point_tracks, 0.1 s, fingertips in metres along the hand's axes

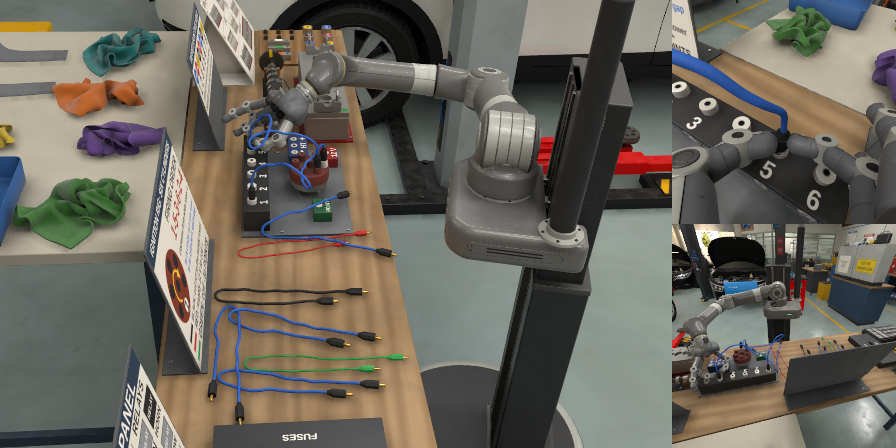R -216 -212 2075, -74 67 -6, -54 -55 63, 8, tips 0 -18 158, 30 94 177, 0 13 161, -30 94 176. Base. Camera 1171, 3 -80 -60
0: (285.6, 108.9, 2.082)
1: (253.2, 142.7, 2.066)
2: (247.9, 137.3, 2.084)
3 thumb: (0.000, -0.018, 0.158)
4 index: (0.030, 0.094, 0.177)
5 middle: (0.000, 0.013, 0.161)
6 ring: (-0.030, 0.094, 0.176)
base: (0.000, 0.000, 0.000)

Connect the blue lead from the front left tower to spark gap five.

0: (285.3, 109.1, 2.081)
1: (253.1, 143.0, 2.065)
2: (247.6, 137.5, 2.084)
3 thumb: (0.000, -0.020, 0.158)
5 middle: (0.000, 0.015, 0.161)
